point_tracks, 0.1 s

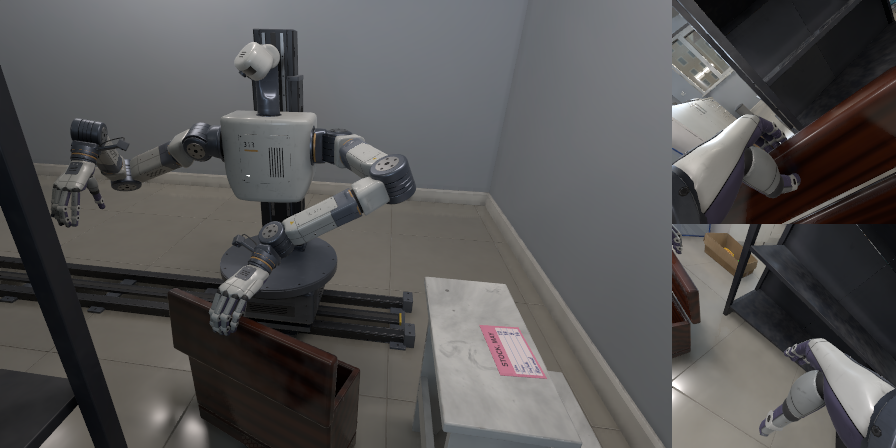R -671 -29 989, -2 91 42, -6 42 -91, 96, tips 15 -12 123, 21 106 124, 4 106 125, -13 107 122, -28 104 102. L -244 224 822, -20 98 8, 44 2 90, 43, tips 15 -16 125, 21 -74 125, 4 -74 125, -12 -75 122, -28 -77 109. Base. Camera 983, 2 -91 -42
0: (74.4, 169.2, 0.939)
1: (100.5, 204.4, 1.042)
2: (71.3, 221.1, 0.936)
3: (0.015, -0.012, 0.123)
4: (0.021, 0.106, 0.124)
5: (0.004, 0.106, 0.125)
6: (-0.013, 0.107, 0.122)
7: (-0.028, 0.104, 0.102)
10: (236.3, 271.2, 0.812)
11: (236.3, 319.7, 0.850)
12: (216.3, 326.1, 0.793)
13: (0.015, -0.016, 0.125)
14: (0.021, -0.074, 0.125)
15: (0.004, -0.074, 0.125)
16: (-0.012, -0.075, 0.122)
17: (-0.028, -0.077, 0.109)
base: (0.000, 0.000, 0.000)

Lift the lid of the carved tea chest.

10: (229.0, 274.9, 0.792)
11: (231.6, 322.8, 0.836)
12: (211.4, 331.1, 0.782)
13: (0.015, -0.019, 0.125)
14: (0.021, -0.075, 0.125)
15: (0.004, -0.075, 0.126)
